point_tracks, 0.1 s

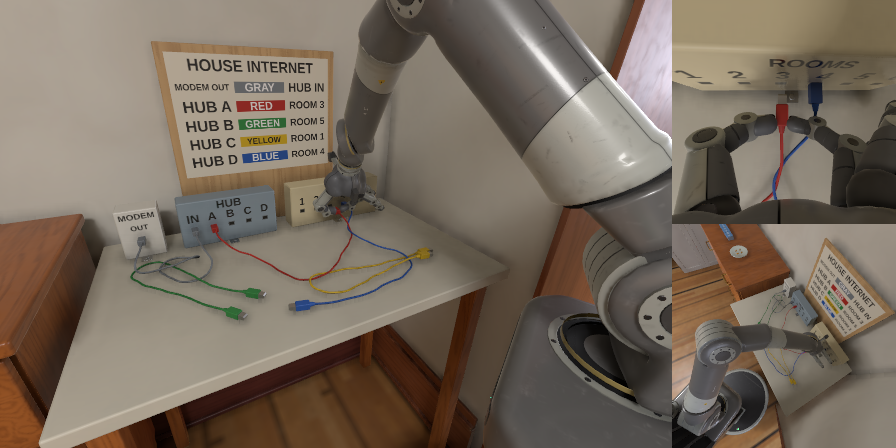R 7 -38 927, -14 59 80, 92 -23 33, 11, tips 0 -21 157, 30 126 155, 0 14 160, -30 126 155. Base. Camera 1223, 1 -91 -42
0: (343.8, 182.6, 0.831)
1: (332.5, 211.4, 0.922)
2: (342.0, 209.2, 0.932)
3: (0.000, -0.021, 0.157)
4: (0.030, 0.126, 0.155)
5: (0.000, 0.014, 0.160)
6: (-0.030, 0.126, 0.155)
base: (0.000, 0.000, 0.000)

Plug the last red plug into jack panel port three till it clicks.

0: (343.2, 180.6, 0.840)
1: (332.4, 209.3, 0.930)
2: (338.5, 208.2, 0.937)
3: (0.000, -0.017, 0.156)
5: (0.000, 0.006, 0.157)
